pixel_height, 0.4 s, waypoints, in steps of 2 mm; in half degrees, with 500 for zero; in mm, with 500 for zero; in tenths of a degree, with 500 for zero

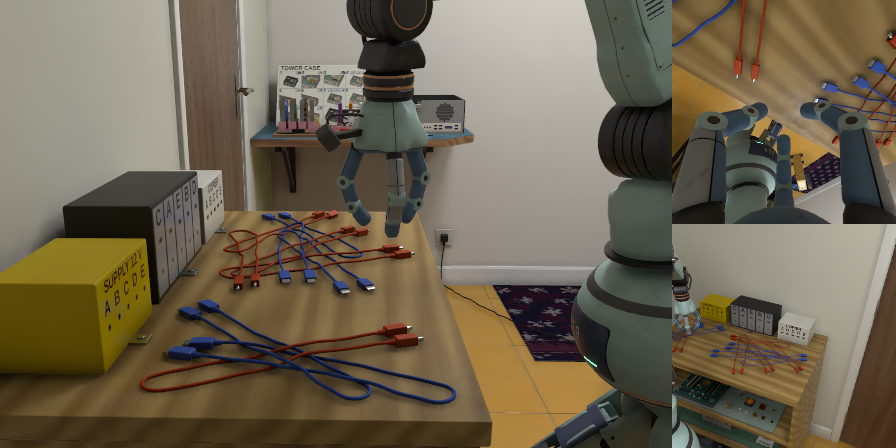R 63 205 784, 1 100 9, -11 -9 99, 44, tips 0 -30 147, 26 15 146, -26 15 146. Base. Camera 1160, 0 26 96, 100 1 0

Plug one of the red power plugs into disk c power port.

R391243466502562501501t500500500i501500501m500500501 B500500500
